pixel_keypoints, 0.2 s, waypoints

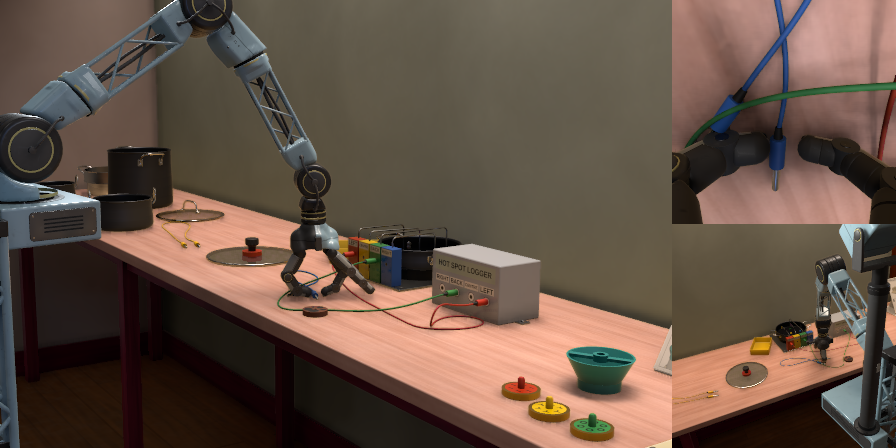R -47 170 2297, 3 98 17, 98 -6 18, 22, tips 0 -24 158, 30 124 157, 0 22 160, -30 125 157. Camera 559, 0 -99 -17

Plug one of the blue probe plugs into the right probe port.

R478532500472606501486604500t500503501i500500500m500497500r500500500
